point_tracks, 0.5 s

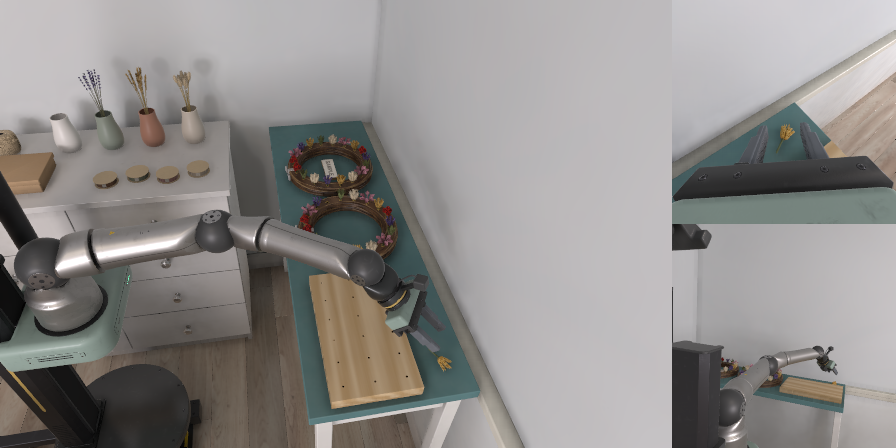R 216 242 980, 69 68 23, -37 61 -70, 46. Base. Camera 928, 2 -74 -67
0: (398.2, 299.1, 0.952)
1: (438.2, 323.3, 1.003)
2: (431.6, 347.1, 0.957)
base: (0.000, 0.000, 0.000)

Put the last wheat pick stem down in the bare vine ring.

0: (403.1, 305.1, 0.957)
1: (443.7, 329.0, 1.004)
2: (436.8, 352.9, 0.959)
